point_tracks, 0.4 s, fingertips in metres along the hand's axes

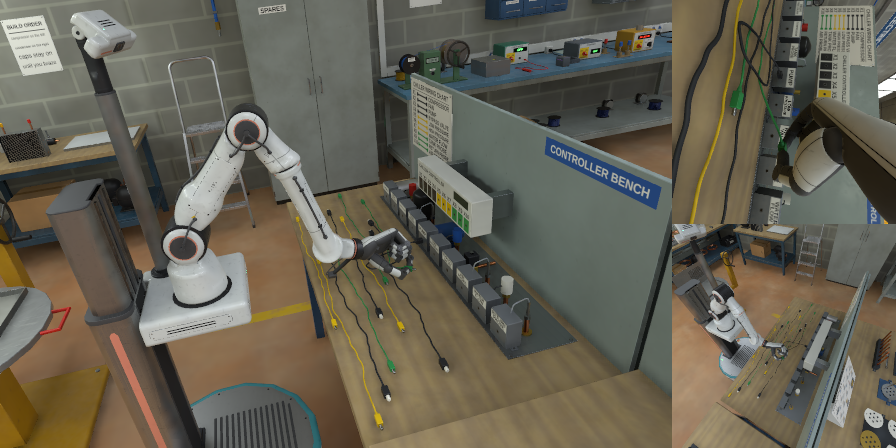R 238 141 1437, 84 54 -2, 39 -58 72, 0, tips 25 52 154, 26 81 157, 9 64 88, -14 62 79, -32 59 72. Base. Camera 912, -11 -88 -47
0: (378.8, 247.6, 1.439)
1: (410.4, 270.4, 1.430)
2: (412.1, 266.2, 1.444)
3 thumb: (0.025, 0.052, 0.154)
4 index: (0.026, 0.081, 0.157)
5 middle: (0.009, 0.064, 0.088)
6 ring: (-0.014, 0.062, 0.079)
7 little: (-0.032, 0.059, 0.072)
base: (0.000, 0.000, 0.000)

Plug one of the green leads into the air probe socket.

0: (385.0, 251.7, 1.407)
1: (417.7, 271.1, 1.422)
2: (417.7, 266.7, 1.438)
3 thumb: (0.028, 0.070, 0.145)
4 index: (0.030, 0.062, 0.146)
6 ring: (-0.015, 0.062, 0.078)
7 little: (-0.031, 0.060, 0.071)
